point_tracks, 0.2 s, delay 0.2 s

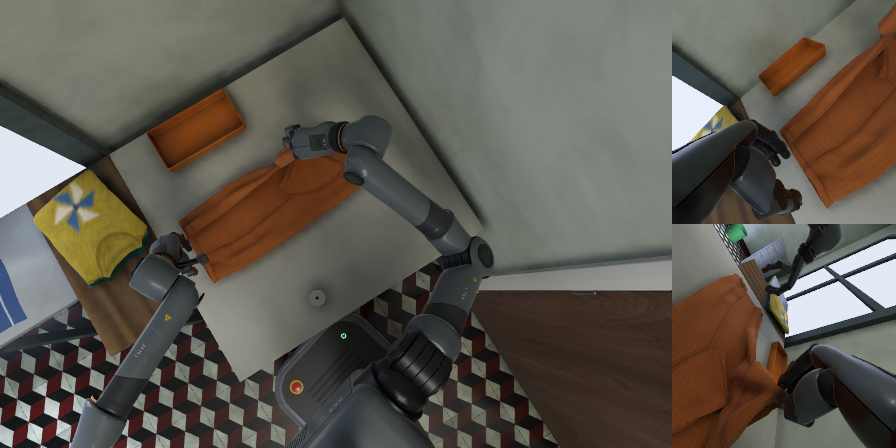R -77 -191 1152, -26 -35 90, -95 27 -17, 0, tips 17 44 120, 24 57 125, 6 56 124, -13 50 121. L -340 83 1168, 18 38 91, 47 78 -42, 44, tips 17 -17 124, 26 -77 125, 6 -77 125, -15 -77 121. Base. Camera 2049, 0 -13 -99
0: (313.0, 150.3, 1.044)
1: (305.3, 137.8, 1.153)
2: (296.9, 140.0, 1.150)
3: (0.017, 0.044, 0.120)
4: (0.024, 0.057, 0.125)
5: (0.006, 0.056, 0.124)
6: (-0.013, 0.050, 0.121)
10: (161.7, 241.0, 1.059)
11: (192.1, 270.5, 1.154)
12: (182.7, 248.1, 1.181)
13: (0.017, -0.017, 0.124)
14: (0.026, -0.077, 0.125)
15: (0.006, -0.077, 0.125)
16: (-0.015, -0.077, 0.121)
base: (0.000, 0.000, 0.000)

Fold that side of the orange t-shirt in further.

0: (325.6, 171.6, 1.062)
1: (314.4, 152.6, 1.166)
2: (306.3, 155.4, 1.163)
3: (0.022, 0.073, 0.104)
4: (0.022, 0.034, 0.113)
5: (0.006, 0.045, 0.118)
10: (161.8, 241.0, 1.059)
11: (192.2, 270.6, 1.154)
12: (182.7, 248.2, 1.181)
13: (0.017, -0.017, 0.123)
14: (0.027, -0.077, 0.125)
15: (0.006, -0.077, 0.124)
16: (-0.016, -0.077, 0.121)
